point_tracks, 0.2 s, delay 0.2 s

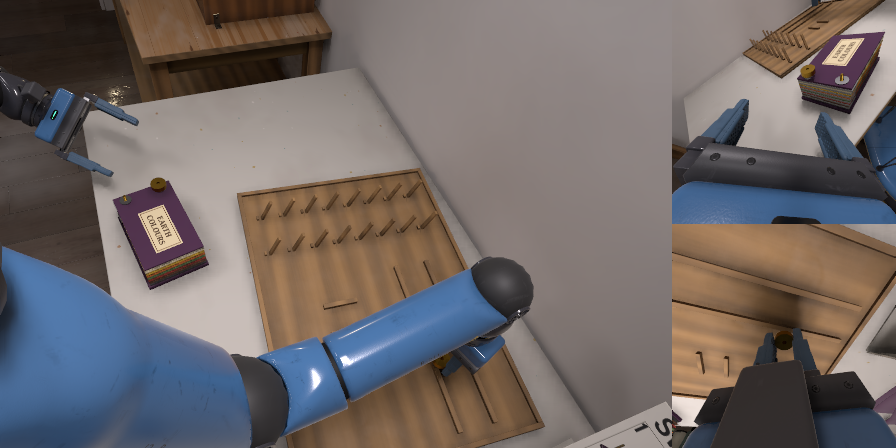R 165 207 744, -12 58 80, 65 66 -38, 26. L -398 -143 878, 86 42 28, -41 91 -9, 94. Base. Camera 758, 11 -57 -81
0: (468.2, 324.6, 0.647)
1: (430.9, 345.5, 0.752)
2: (452.7, 368.1, 0.735)
10: (49.9, 113.1, 0.845)
11: (103.3, 172.7, 0.873)
12: (131.4, 117.1, 0.883)
base: (0.000, 0.000, 0.000)

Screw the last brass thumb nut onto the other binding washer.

0: (405.6, 282.4, 0.665)
1: (380.9, 317.2, 0.762)
2: (392.0, 324.0, 0.758)
10: (49.9, 113.0, 0.845)
11: (103.2, 172.6, 0.873)
12: (131.3, 117.0, 0.883)
